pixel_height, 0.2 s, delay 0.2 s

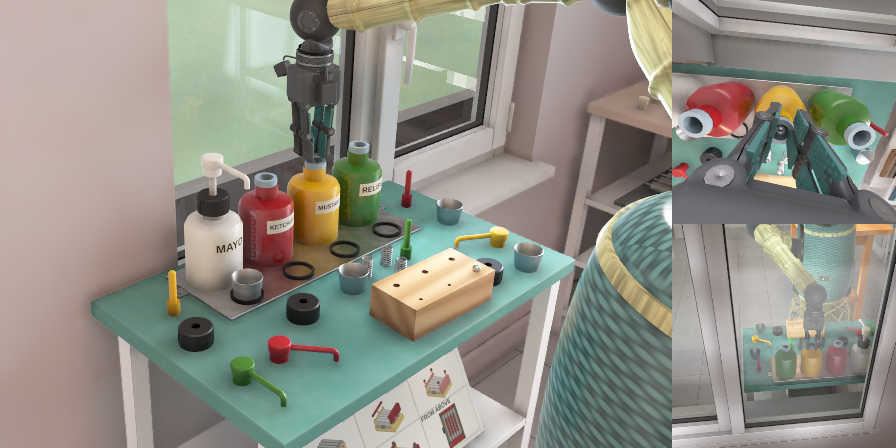R -16 577 1405, 0 100 1, 83 -1 56, 20. Camera 751, 2 46 89, 100 -5 0

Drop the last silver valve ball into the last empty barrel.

R312143178500500500504
